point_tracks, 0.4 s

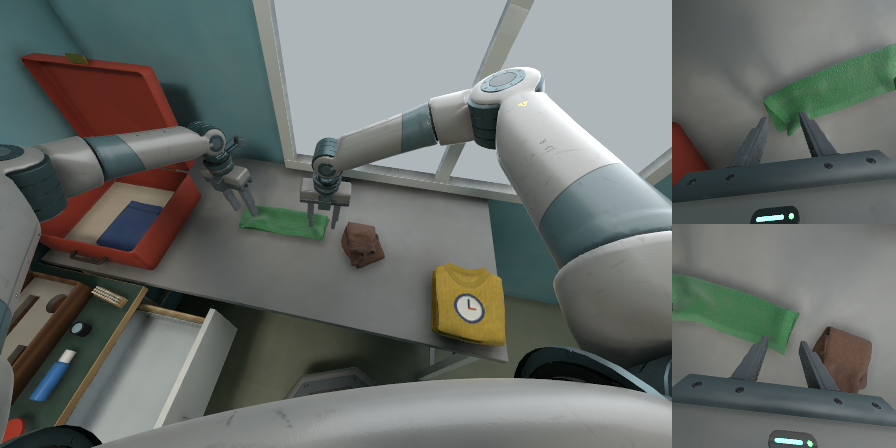R -42 -3 831, -10 56 82, 99 9 6, 56. L -284 -48 861, 10 59 80, 91 26 -31, 56. Base. Head -8 55. Camera 937, 0 -57 -82
0: (324.0, 196.6, 0.732)
1: (308.6, 220.9, 0.828)
2: (333.7, 223.1, 0.833)
10: (228.5, 179.9, 0.765)
11: (254.2, 210.6, 0.849)
12: (234.4, 204.6, 0.873)
base: (0.000, 0.000, 0.000)
head: (-0.140, 0.961)

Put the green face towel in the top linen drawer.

0: (325.4, 194.4, 0.739)
1: (309.3, 216.0, 0.839)
2: (333.3, 222.3, 0.838)
10: (229.6, 177.6, 0.772)
11: (257.1, 206.0, 0.859)
12: (235.6, 203.9, 0.876)
head: (-0.143, 0.959)
